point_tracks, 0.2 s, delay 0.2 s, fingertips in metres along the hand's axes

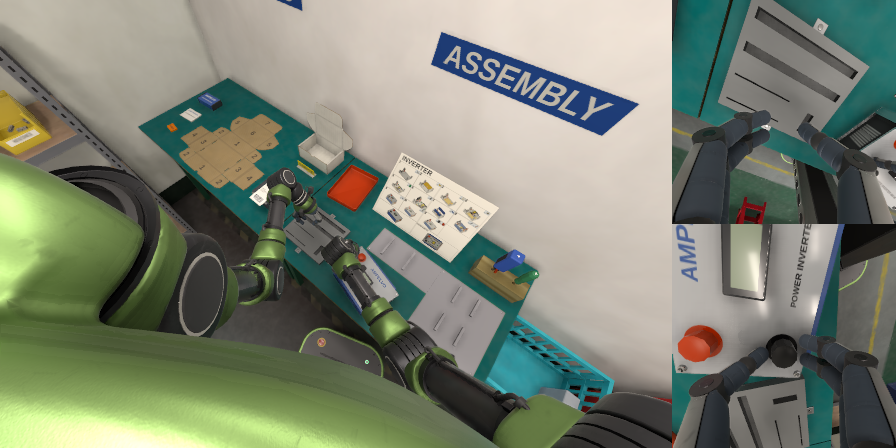R 33 170 966, -8 57 82, -67 58 -47, 33, tips 0 -26 146, 12 24 146, -12 24 146. L -111 -12 998, 1 49 87, 95 27 -16, 30, tips 0 24 146, 12 -23 146, -12 -23 146. Base. Camera 1015, 0 -49 -87
0: (347.1, 251.9, 0.868)
1: (347.9, 262.0, 0.979)
2: (339.0, 270.9, 0.954)
3 thumb: (0.000, -0.026, 0.146)
4 index: (0.012, 0.024, 0.146)
5 middle: (-0.012, 0.024, 0.146)
10: (304.2, 203.5, 0.893)
11: (313.4, 221.8, 0.994)
12: (301.9, 218.5, 1.002)
13 thumb: (0.000, 0.024, 0.146)
14 index: (0.012, -0.023, 0.146)
15 middle: (-0.012, -0.023, 0.146)
base: (0.000, 0.000, 0.000)

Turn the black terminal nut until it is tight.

0: (343.4, 251.3, 0.870)
1: (342.6, 263.5, 0.975)
2: (343.8, 268.8, 0.962)
3 thumb: (0.000, -0.005, 0.139)
4 index: (0.012, 0.009, 0.142)
5 middle: (-0.012, 0.008, 0.142)
10: (304.2, 203.5, 0.894)
11: (313.4, 221.7, 0.994)
12: (301.8, 218.4, 1.002)
13 thumb: (0.000, 0.025, 0.145)
14 index: (0.012, -0.023, 0.147)
15 middle: (-0.012, -0.023, 0.147)
